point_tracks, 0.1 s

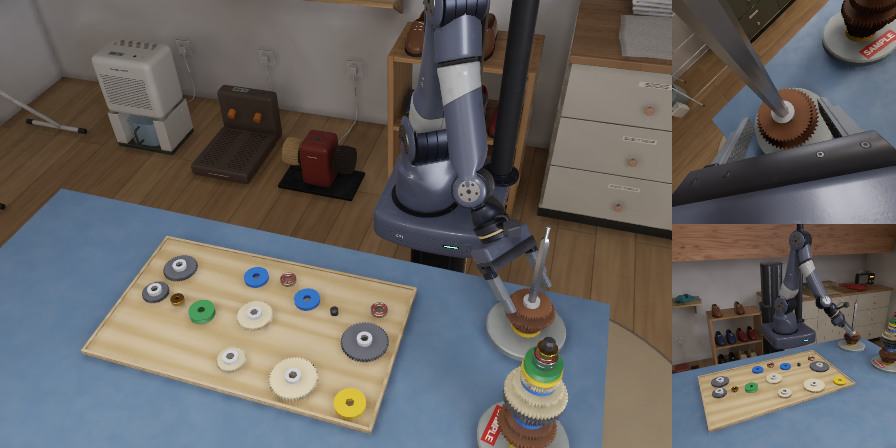R 356 130 1178, 46 89 4, -80 44 -41, 87. Base. Camera 1017, -6 -73 -68
0: (497.0, 236.0, 1.173)
1: (545.1, 279.5, 1.199)
2: (506.2, 307.0, 1.156)
base: (0.000, 0.000, 0.000)

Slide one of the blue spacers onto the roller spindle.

0: (480.1, 215.1, 1.177)
1: (528.4, 259.0, 1.203)
2: (489.0, 285.6, 1.160)
